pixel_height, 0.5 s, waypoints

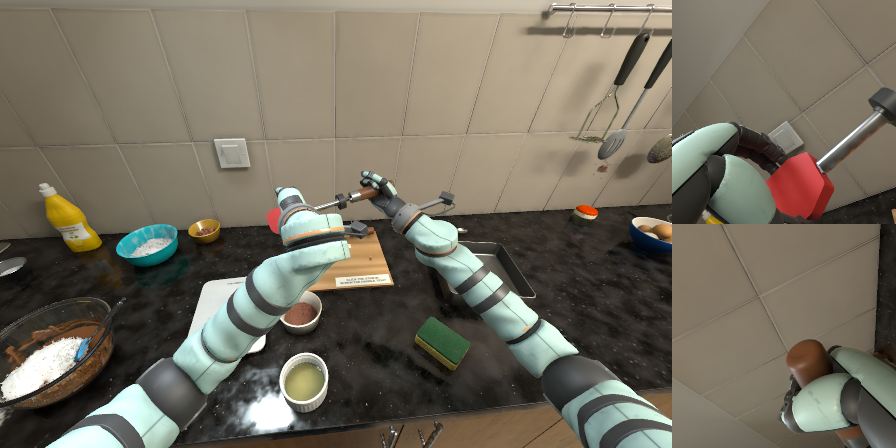R 64 231 511, -53 -81 25, -45 52 73, 0, tips 9 52 91, 18 33 60, 4 31 58. L -81 292 428, -14 79 60, 44 59 -67, 46, tips 8 -11 104, 18 -69 105, 3 -70 105. Base. Head -6 33. Camera 565, 0 59 81, 100 0 0

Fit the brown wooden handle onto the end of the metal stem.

R364168333500499500500t503523480i499499495m500501498 L293215273500500500485t504470493i499517498m500513497 B500500500 E500500
